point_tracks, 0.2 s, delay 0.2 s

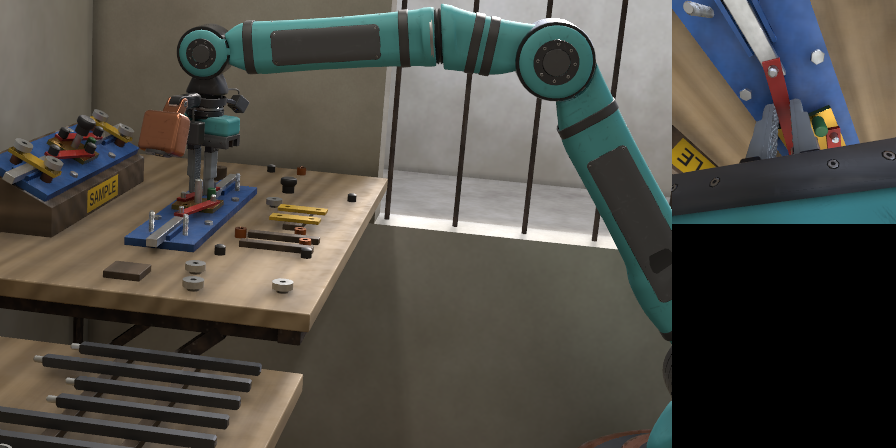R -223 -62 1856, -7 97 25, 91 16 -37, 15. Camera 447, 7 -97 -24
0: (203.4, 113.8, 1.826)
1: (191.2, 184.0, 1.862)
2: (209.5, 187.1, 1.849)

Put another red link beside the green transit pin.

0: (203.4, 114.8, 1.827)
1: (187.1, 184.2, 1.866)
2: (213.3, 188.8, 1.847)
